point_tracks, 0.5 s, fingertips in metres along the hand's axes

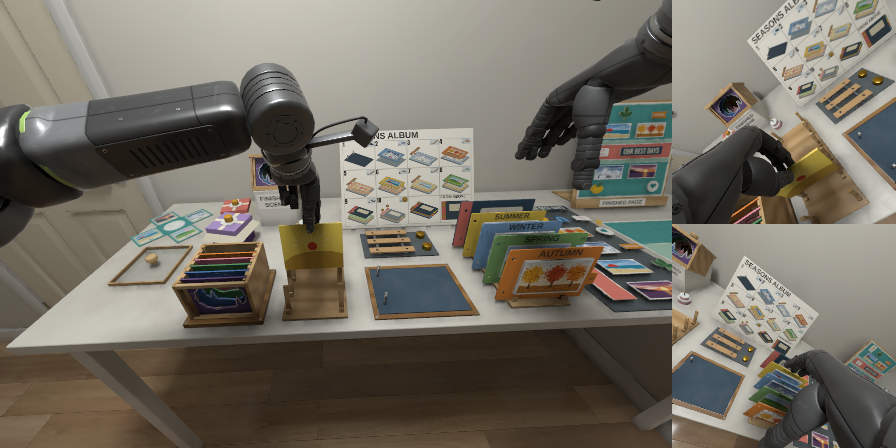R 293 -83 320, 2 84 54, 11 -53 84, 96, tips 15 -12 123, 21 106 124, 4 106 125, -13 107 122, -28 104 102. L -48 0 440, 2 89 46, 2 46 -89, 0, tips 15 -42 125, 24 -55 126, 6 -55 126, -10 -40 60, -21 -40 54. Base. Camera 415, -2 -84 -54
0: (600.2, 55.2, 0.256)
1: (581.3, 178.6, 0.272)
2: (524.9, 151.0, 0.369)
3 thumb: (0.015, -0.012, 0.123)
4 index: (0.021, 0.106, 0.124)
5 middle: (0.004, 0.106, 0.125)
6 ring: (-0.013, 0.107, 0.122)
7 little: (-0.028, 0.104, 0.102)
10: (304.2, 158.5, 0.385)
11: (309.0, 225.7, 0.431)
12: (309.8, 220.8, 0.449)
13 thumb: (0.015, -0.042, 0.125)
14 index: (0.024, -0.055, 0.126)
15 middle: (0.006, -0.055, 0.126)
16 ring: (-0.010, -0.040, 0.060)
17 little: (-0.021, -0.040, 0.054)
base: (0.000, 0.000, 0.000)

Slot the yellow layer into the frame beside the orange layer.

0: (600.9, 54.4, 0.255)
1: (581.9, 178.2, 0.271)
2: (525.2, 150.7, 0.368)
10: (250.8, 126.4, 0.347)
11: (261.6, 199.8, 0.410)
12: (264.4, 194.3, 0.426)
13 thumb: (0.017, -0.057, 0.118)
14 index: (0.022, -0.047, 0.123)
15 middle: (0.005, -0.047, 0.122)
16 ring: (-0.010, -0.041, 0.057)
17 little: (-0.021, -0.042, 0.052)
